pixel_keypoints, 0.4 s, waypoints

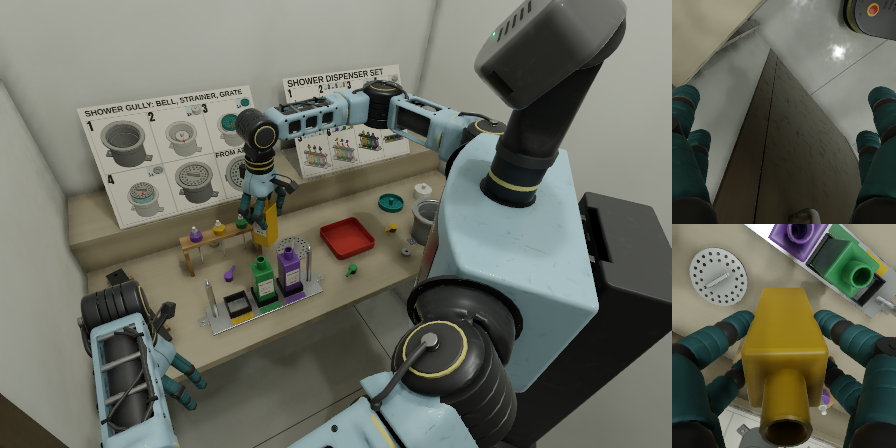R -169 -20 859, -6 74 66, -45 57 -69, 38, tips 19 -27 130, 19 27 131, -19 27 131, -19 -27 130. L -307 281 635, -6 75 66, 98 18 -11, 112, tips 19 66 131, 19 -66 131, -19 -66 131, -19 66 131. Base. Camera 778, 6 -75 -66

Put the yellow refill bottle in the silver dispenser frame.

R391465408397521413400541421t500518495i500472490m500471489r500528489 L304685500 B500500500
